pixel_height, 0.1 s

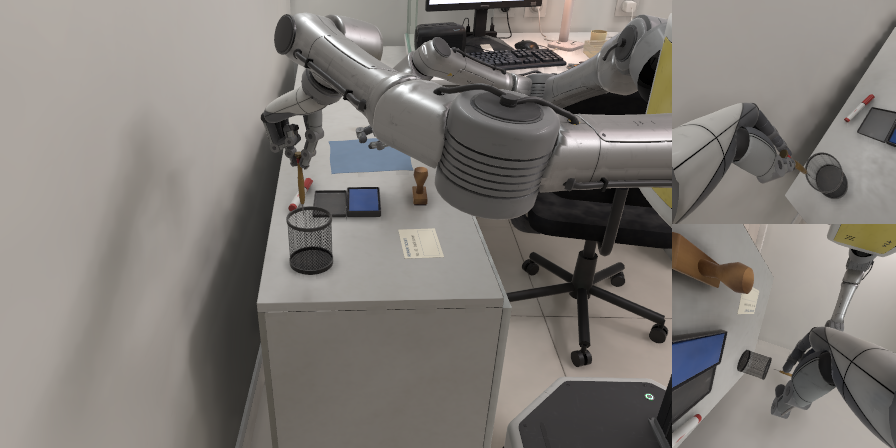R 49 498 1171, -81 36 -46, 47 -5 -88, 11, tips 17 32 122, 18 71 123, 7 47 80, -11 43 71. L -72 421 930, 2 100 8, 89 2 -46, 0, tips 17 -40 134, 18 -58 136, 7 -48 68, -11 -47 60. Camera 645, -1 51 86, 100 2 0

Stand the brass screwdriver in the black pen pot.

R364142147500500501501t500500500i500500500m500500499r500500500 L297162215502500499501t502486495i502514495m500500500r500500500
